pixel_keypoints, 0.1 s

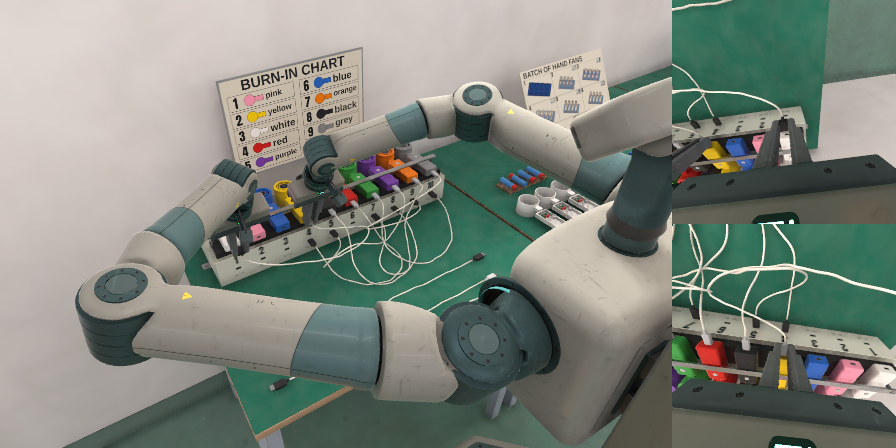R -68 -14 1195, -15 52 84, -87 34 -36, 12. L -224 57 1053, -14 52 84, -87 34 -35, 16. Base. Camera 1657, -5 -78 -62

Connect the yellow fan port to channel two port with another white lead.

R478452498477489496470493500 L401494499399537502408533496 B500500500
